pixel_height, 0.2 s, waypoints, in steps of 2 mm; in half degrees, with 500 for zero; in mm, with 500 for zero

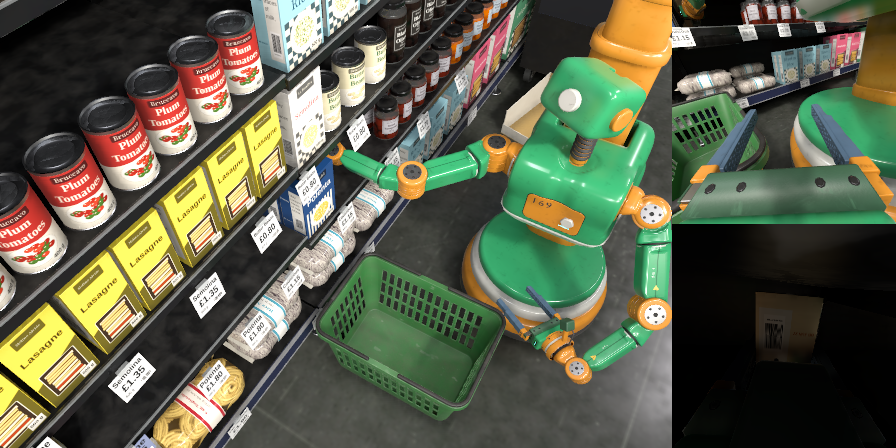R -253 960 1083, -92 4 39, -39 2 -92, 59. L 404 1220 727, -42 7 91, 91 4 42, 80. Camera 1501, -3 78 63, 100 4 0

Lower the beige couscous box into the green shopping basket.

R268128274509513502494 L515296140500500500500
